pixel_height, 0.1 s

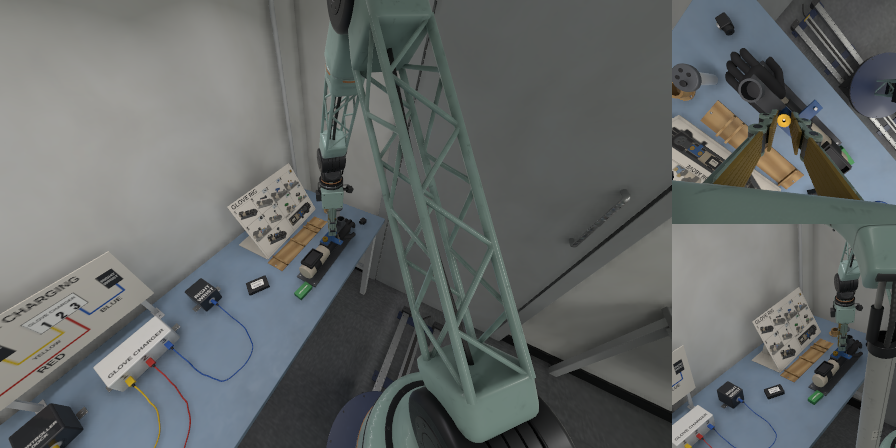R -19 712 714, 0 100 0, 10 0 -99, 24. Base. Head -14 44. Camera 857, 0 69 72, 100 0 0

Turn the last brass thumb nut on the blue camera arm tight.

R331228145500539500491 B500500500
